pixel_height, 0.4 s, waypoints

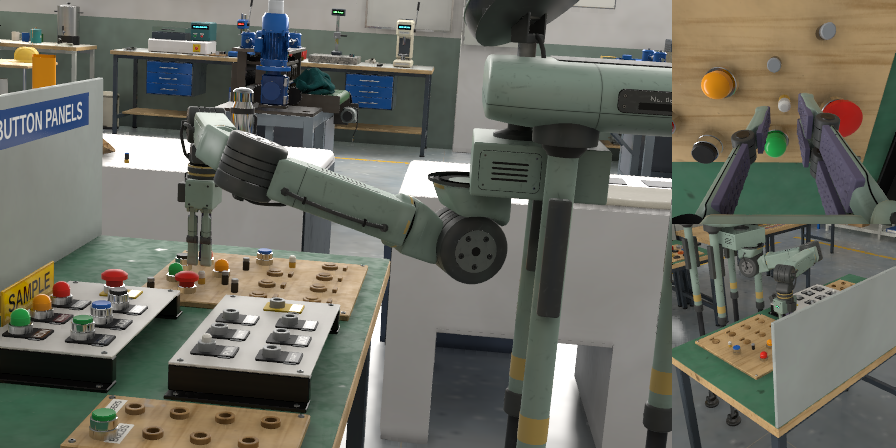R -229 473 1933, 0 100 0, -12 0 -99, 26. Base. Camera 532, 1 20 98, 100 -6 0

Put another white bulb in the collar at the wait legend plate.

R201266033 B500500500
